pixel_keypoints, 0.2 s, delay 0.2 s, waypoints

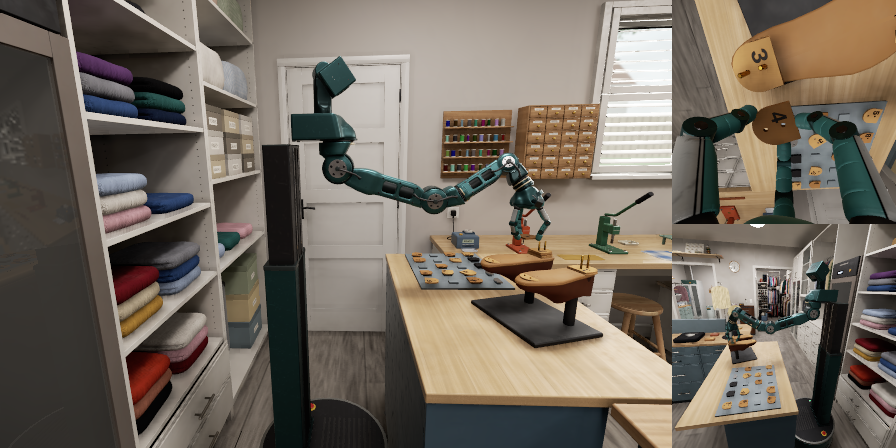R 628 35 1158, 1 98 20, -81 -11 58, 45, tips 0 -44 153, 20 12 153, -22 13 153. Base. Camera 1433, -2 -98 -21

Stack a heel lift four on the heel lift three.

R698456467704512471686509464t500513497i488493495m513492494 B500500500
